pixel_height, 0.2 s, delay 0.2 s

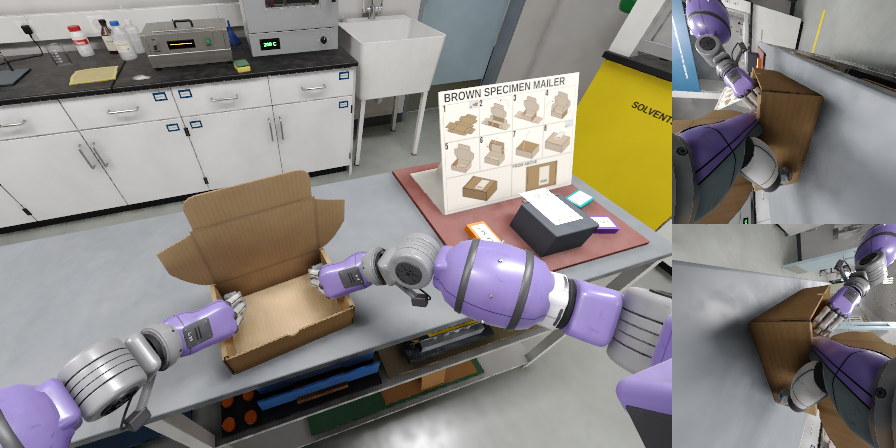R -9 536 370, -24 68 69, -89 12 -43, 5, tips 12 42 123, 20 63 123, 4 61 124, -12 61 121. L -221 532 278, -22 69 69, -95 2 -32, 9, tips 13 -38 123, 21 -61 123, 4 -62 123, -12 -65 120. Base. Head -17 46. Camera 561, 0 72 70, 100 0 0

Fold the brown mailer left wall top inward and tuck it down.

R331278013502499500495t505520492i500496499m500497499r500501500 L224317012499504510492t505480492i500499500m500500500r500501500 B500500500 E500500
